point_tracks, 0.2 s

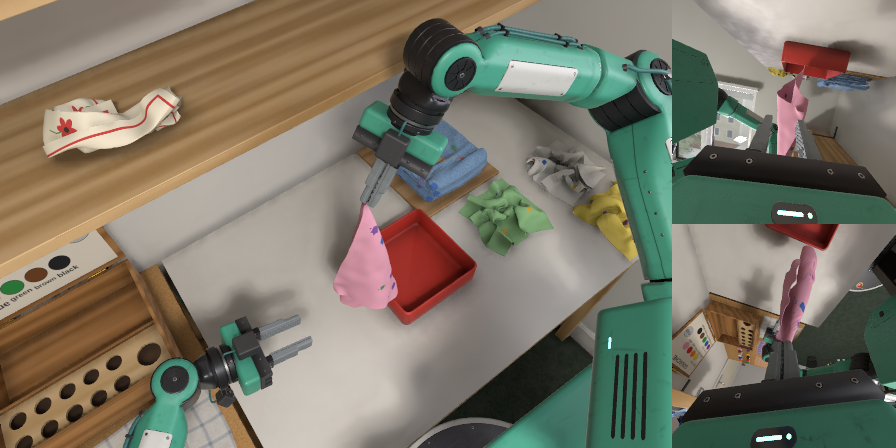R 51 -41 666, -35 74 57, 85 51 -13, 2. L -63 185 794, 87 -30 40, -48 -69 53, 34. Base. Camera 938, -7 -58 -81
0: (407.4, 122.1, 0.597)
1: (363.9, 190.8, 0.667)
2: (377.1, 198.3, 0.664)
10: (230.9, 360.5, 0.746)
11: (291.2, 318.6, 0.809)
12: (305.2, 344.6, 0.780)
base: (0.000, 0.000, 0.000)

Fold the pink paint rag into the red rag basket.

0: (407.5, 122.1, 0.597)
1: (364.5, 191.0, 0.667)
2: (376.5, 198.0, 0.664)
